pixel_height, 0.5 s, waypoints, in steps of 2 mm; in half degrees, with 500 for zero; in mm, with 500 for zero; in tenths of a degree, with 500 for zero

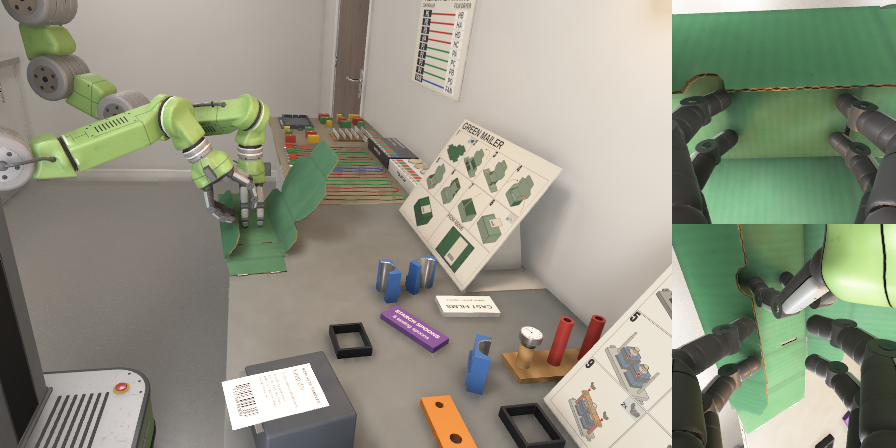R -188 430 1000, 54 83 12, 82 -55 17, 40, tips 18 -30 147, 18 26 146, -18 26 146, -18 -29 146. L -182 486 1096, 1 100 0, -21 0 98, 81, tips 19 48 147, 18 -49 146, -18 -48 147, -18 48 147. Base. Camera 1353, 3 41 91, 100 -7 0

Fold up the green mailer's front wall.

R230197475495477514468t500515497i500481496m500481496r500520496 L250216430501501501496t500500500i500504501m500500500r500499500 B500500500
